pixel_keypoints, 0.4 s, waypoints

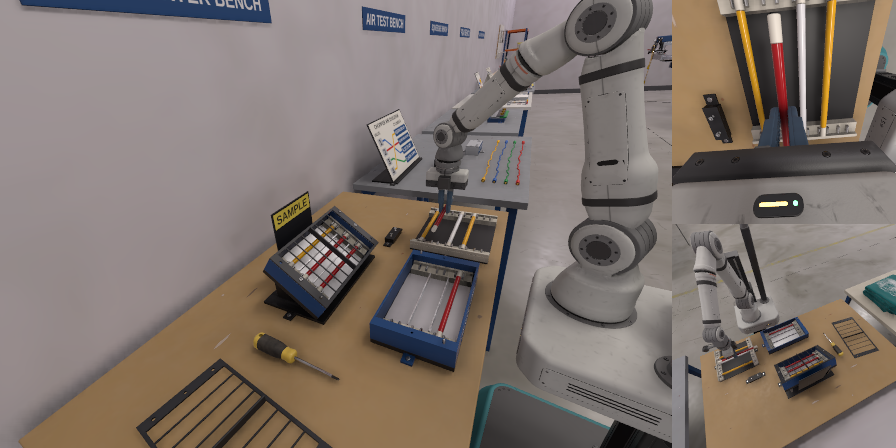R 335 -49 963, 9 89 45, 87 15 -47, 10. Base. Camera 532, -8 -88 -46

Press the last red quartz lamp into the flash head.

R605449345598511352606513356 B500500500
